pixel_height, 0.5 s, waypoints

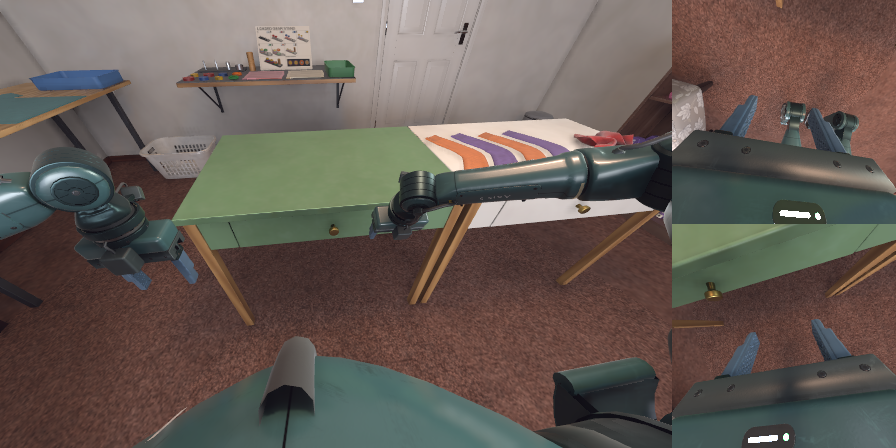R 136 419 413, -4 91 42, 100 0 10, 74. L -306 350 229, 1 100 0, 99 -1 15, 72. Base. Head -9 43. Camera 551, 0 68 73, 100 0 0

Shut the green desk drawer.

R409236168480503498529 L167278201500500500532 B500500500
